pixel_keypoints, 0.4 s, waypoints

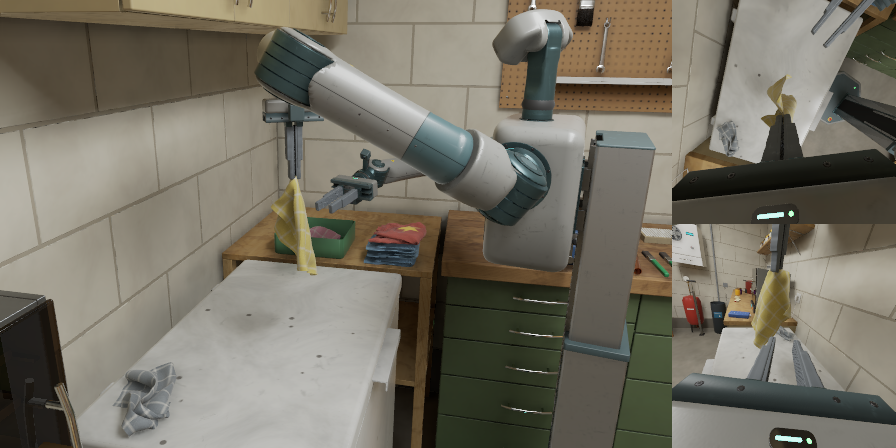R -26 -47 1474, -55 40 -73, -83 -18 53, 32. L -95 -115 1260, 0 95 30, 96 -8 26, 2. Base. Camera 665, 1 -95 -30

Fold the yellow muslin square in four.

R509456488492477484476472484 L463352503468430507458432500 B500500500
